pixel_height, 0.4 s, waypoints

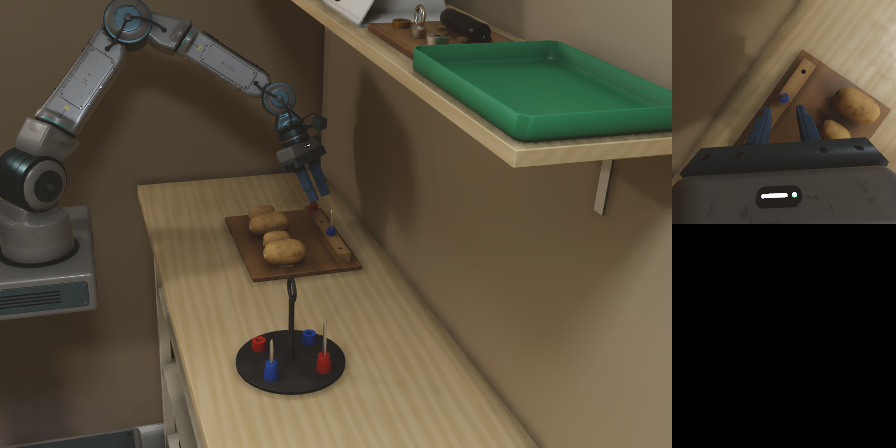R -13 752 1751, 42 87 -26, -54 0 -84, 34. Camera 875, 2 43 90, 100 -4 0

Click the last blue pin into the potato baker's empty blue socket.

R330221063
